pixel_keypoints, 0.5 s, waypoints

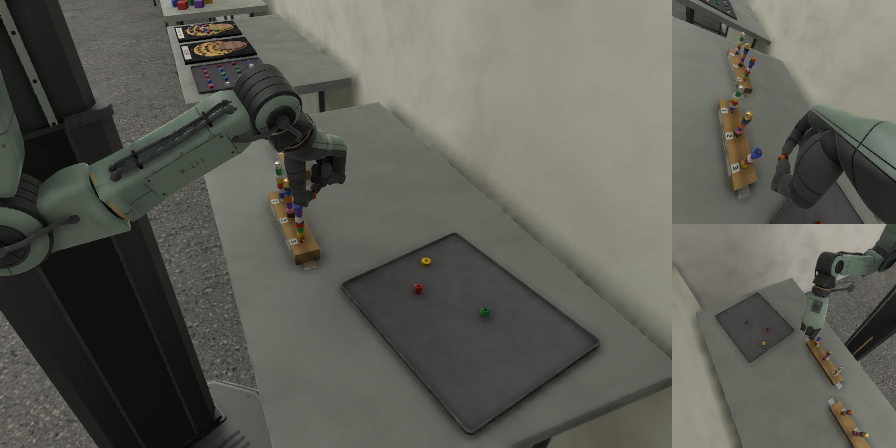R -38 -47 809, 4 80 60, 46 -55 70, 2, tips 23 40 128, 24 69 130, 8 54 78, -13 50 69. Base. Camera 594, -3 -79 -61

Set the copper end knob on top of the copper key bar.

R457375534461466534465459530t500503499i500498499m500500500r500500500 B500500500
